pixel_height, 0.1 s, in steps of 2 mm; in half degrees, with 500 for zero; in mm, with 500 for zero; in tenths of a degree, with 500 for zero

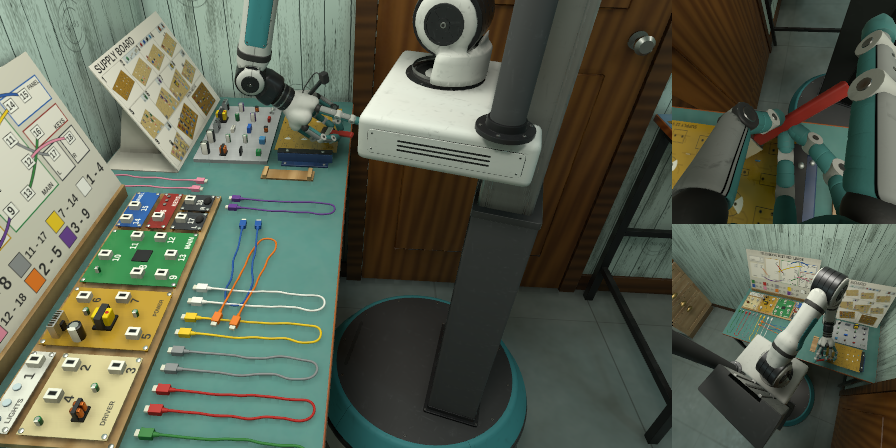R 8 601 1122, 77 62 12, -46 68 -57, 9, tips 0 -12 146, 100 -32 140, 6 11 145, -5 11 145, -62 -20 148. Base. Camera 1461, 1 62 78, 100 -1 0

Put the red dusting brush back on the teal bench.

R335132429499500500507t500530476i499500500m488476482r513477481l501506498 B500500500
